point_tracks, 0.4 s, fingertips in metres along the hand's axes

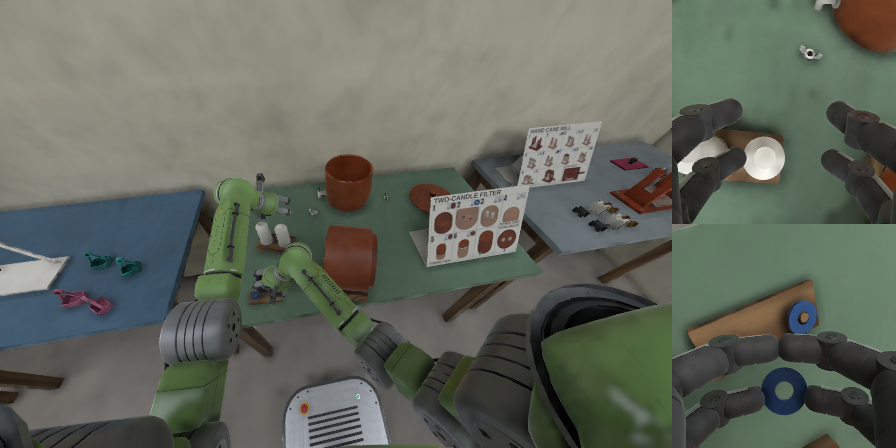R -241 225 780, -53 51 67, -84 -41 -35, 0, tips 18 -9 130, 18 4 130, -18 20 130, -18 -21 130. L -207 -56 799, 17 7 98, 99 -2 -16, 53, tips 18 34 147, 18 -35 147, -18 -34 147, -18 35 147. Base. Head -10 50. Camera 803, 0 -64 -77
0: (278.2, 275.4, 0.700)
1: (268.6, 288.5, 0.784)
2: (263.1, 286.8, 0.777)
3 thumb: (0.018, -0.009, 0.130)
4 index: (0.018, 0.004, 0.130)
5 middle: (-0.018, 0.020, 0.130)
6 ring: (-0.018, -0.021, 0.130)
10: (260.2, 202.0, 0.681)
11: (286.6, 207.1, 0.793)
12: (267.3, 207.8, 0.805)
13 thumb: (0.018, 0.034, 0.147)
14 index: (0.018, -0.035, 0.147)
15 middle: (-0.018, -0.034, 0.147)
16 ring: (-0.018, 0.035, 0.147)
base: (0.000, 0.000, 0.000)
head: (-0.176, 0.872)

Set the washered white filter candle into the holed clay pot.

0: (278.6, 275.0, 0.699)
1: (268.6, 286.0, 0.787)
2: (263.8, 289.0, 0.773)
3 thumb: (0.018, -0.008, 0.129)
4 index: (0.018, 0.002, 0.129)
5 middle: (-0.018, 0.017, 0.129)
6 ring: (-0.018, -0.018, 0.129)
10: (260.3, 202.3, 0.681)
11: (286.2, 204.3, 0.794)
12: (267.6, 210.6, 0.805)
13 thumb: (0.018, 0.035, 0.147)
14 index: (0.018, -0.035, 0.146)
